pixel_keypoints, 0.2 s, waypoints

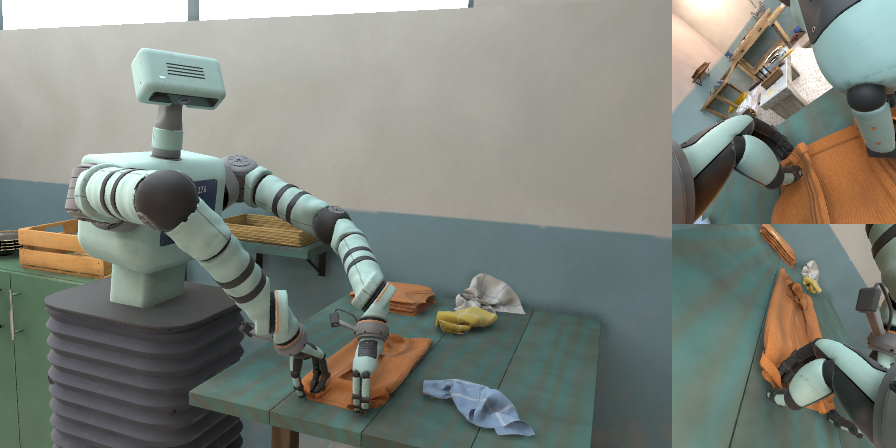R -54 318 1197, -2 99 17, 74 -9 66, 16, tips 13 25 104, 17 54 105, 3 53 105. L 46 328 1148, -3 99 16, 10 -16 98, 19, tips 13 -23 104, 18 -56 105, 4 -54 105. Base. Camera 1324, 3 -99 -16

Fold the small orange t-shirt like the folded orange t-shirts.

R473658501466750503477744499t500504500i500497501m500495500 L526673503525760500523772505t500497500i500503500m500505500 B500500500
